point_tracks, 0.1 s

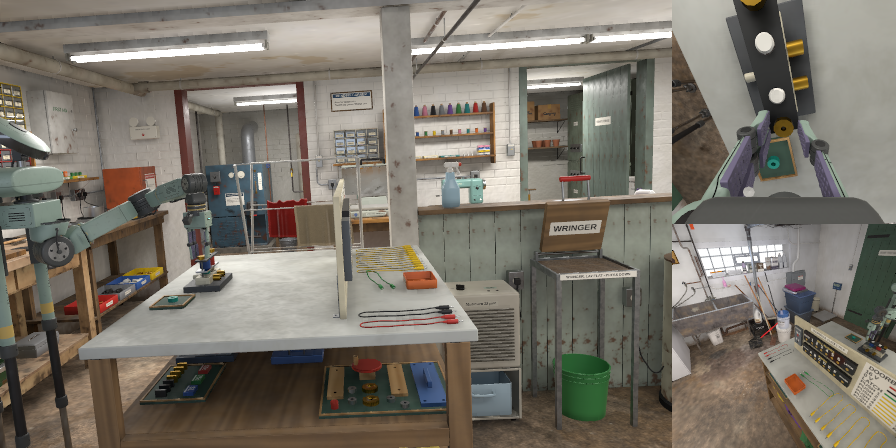R -476 102 1844, 6 99 13, 97 -2 -24, 36. Base. Camera 1316, -6 -99 -13
0: (196.6, 218.3, 1.828)
1: (192.6, 252.1, 1.851)
2: (206.9, 252.0, 1.837)
base: (0.000, 0.000, 0.000)

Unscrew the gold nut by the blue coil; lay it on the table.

0: (196.5, 218.4, 1.827)
1: (195.3, 252.2, 1.847)
2: (204.0, 252.1, 1.839)
